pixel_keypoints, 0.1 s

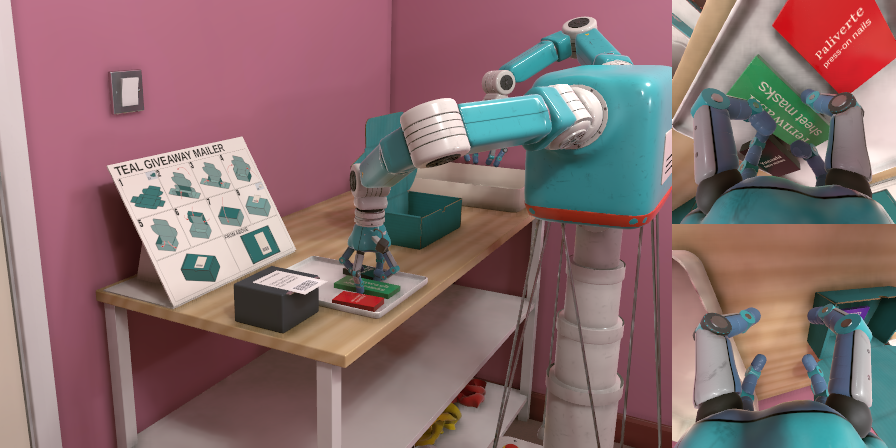R 401 -175 2004, -19 98 7, -96 -17 -24, 70, tips 0 -41 123, 41 0 123, 0 42 123, -41 0 123. L 66 120 1485, 0 96 27, -52 23 -83, 52, tips 0 33 124, 19 0 91, 0 -32 125, -20 0 91. Base. Camera 535, 0 -96 -27

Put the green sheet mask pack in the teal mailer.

R653339500660408501627399500t500500500i500500500m500500500r500500500 L532503500525593504538581495t500488498i500500500m500514498r500500500 B500500500
